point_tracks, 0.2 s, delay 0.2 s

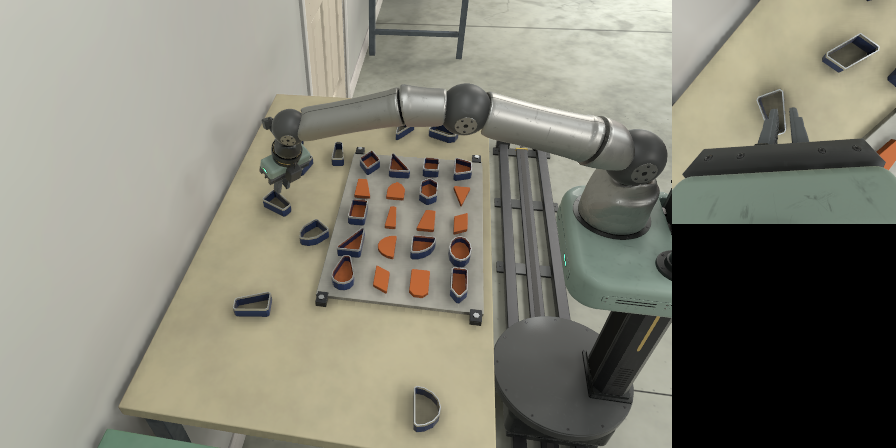R -134 -95 1341, -16 49 85, 78 -46 41, 15. Base. Camera 915, -5 -72 -69
0: (285.0, 155.6, 1.238)
1: (275.1, 187.8, 1.334)
2: (286.9, 181.6, 1.348)
base: (0.000, 0.000, 0.000)

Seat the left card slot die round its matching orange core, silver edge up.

0: (285.1, 157.3, 1.244)
1: (274.7, 189.1, 1.339)
2: (286.5, 183.0, 1.353)
